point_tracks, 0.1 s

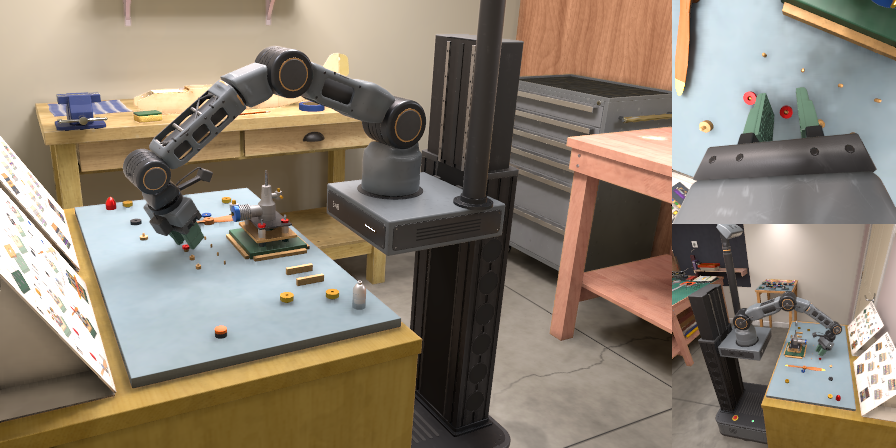R -310 29 1368, 26 68 69, 83 21 -52, 31. Base. Camera 550, 2 -94 -34
0: (162.1, 196.4, 1.285)
1: (179.0, 234.1, 1.381)
2: (196.1, 239.4, 1.354)
base: (0.000, 0.000, 0.000)

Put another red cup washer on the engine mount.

0: (162.0, 196.8, 1.285)
1: (184.1, 236.0, 1.373)
2: (190.8, 238.1, 1.363)
base: (0.000, 0.000, 0.001)
